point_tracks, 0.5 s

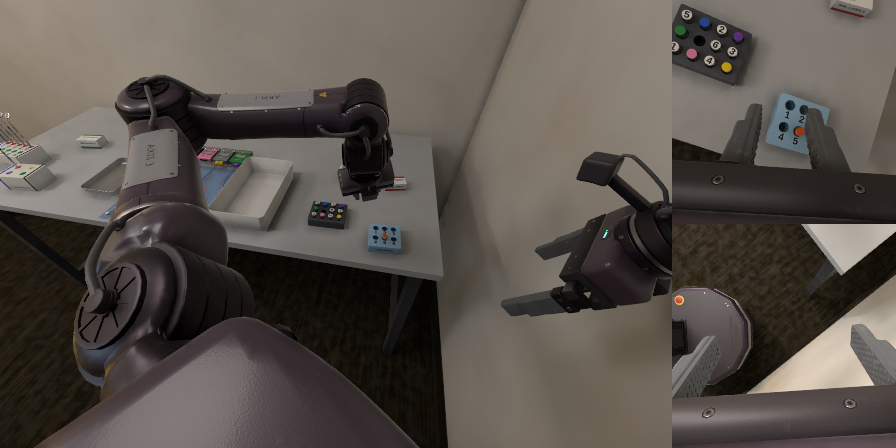R 268 73 365, -25 42 87, 71 -53 46, 110. L 74 -76 654, 12 21 97, 98 -19 -8, 36. Camera 1413, 0 -69 -72
0: (641.3, 246.3, 0.260)
1: (511.9, 308.4, 0.335)
2: (547.9, 248.6, 0.395)
10: (364.6, 172.6, 0.538)
11: (376.6, 189.5, 0.652)
12: (354.1, 194.1, 0.656)

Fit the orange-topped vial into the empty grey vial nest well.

0: (642.2, 246.6, 0.260)
1: (512.6, 308.5, 0.336)
2: (548.5, 248.7, 0.395)
10: (399.6, 191.6, 0.577)
11: (391.7, 207.9, 0.696)
12: (374.9, 214.4, 0.685)
